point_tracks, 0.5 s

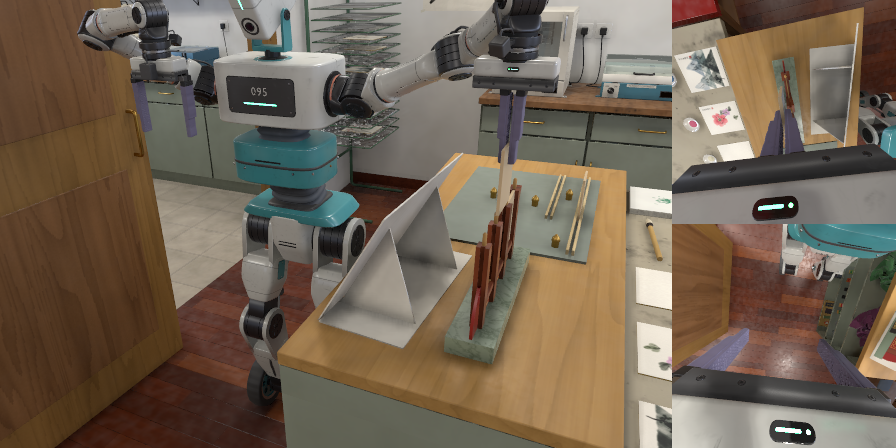R -402 -229 1321, 3 91 42, 90 16 -41, 128. L 300 -119 959, 4 90 43, -88 -17 43, 5. Base. Camera 663, -3 -91 -42
0: (159.5, 76.9, 1.271)
1: (144.5, 125.1, 1.351)
2: (192.3, 130.4, 1.291)
10: (513.4, 85.3, 0.908)
11: (499.5, 153.9, 0.964)
12: (513.9, 155.4, 0.954)
base: (0.000, 0.000, 0.000)

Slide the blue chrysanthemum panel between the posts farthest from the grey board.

0: (159.6, 76.9, 1.271)
1: (144.6, 125.1, 1.351)
2: (192.4, 130.3, 1.291)
10: (502.2, 96.0, 0.911)
11: (489.6, 163.9, 0.967)
12: (501.2, 165.3, 0.958)
